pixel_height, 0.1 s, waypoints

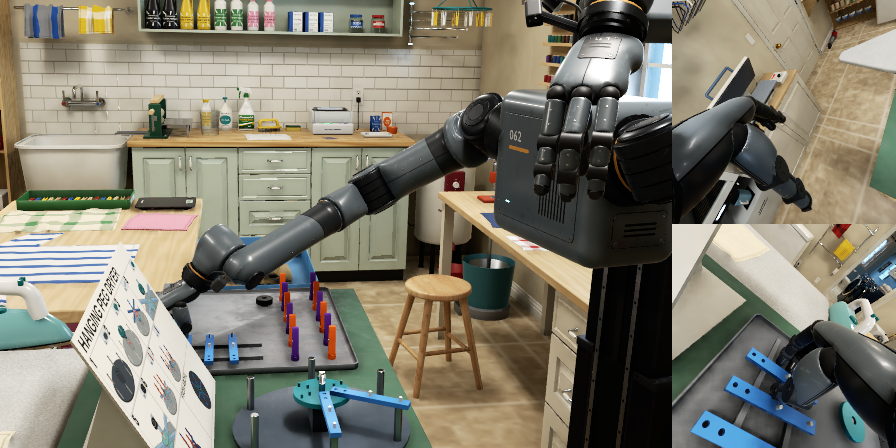R -311 584 1325, -2 100 1, -99 -2 -14, 24, tips 17 26 123, 25 68 125, 6 67 124, -13 40 66. L 228 126 719, 1 100 0, 47 0 88, 96, tips 17 13 122, 29 -106 123, 6 -107 125, -18 -107 121. Base. Camera 605, 0 24 97, 100 -2 0

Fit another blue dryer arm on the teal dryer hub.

R165347023500500500494t500505500i499494499m500496500r500500500 L568172479500501500500 B500500500
